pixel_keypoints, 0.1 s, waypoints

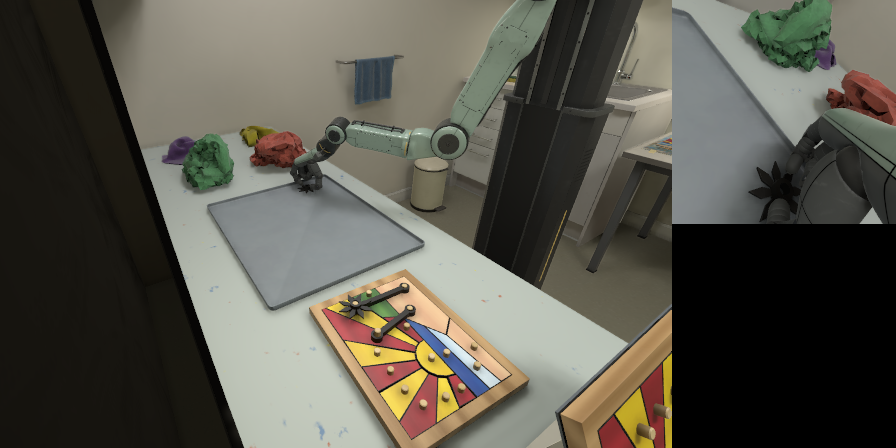R -105 -135 1276, -1 84 54, -82 -32 48, 20, tips 22 29 129, 23 83 130, 8 53 89, -13 48 80. Base. Camera 566, -2 -85 -53

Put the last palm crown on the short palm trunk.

R469399501476448499465442504t500500500i500500500m500500500r500500500 B500500500
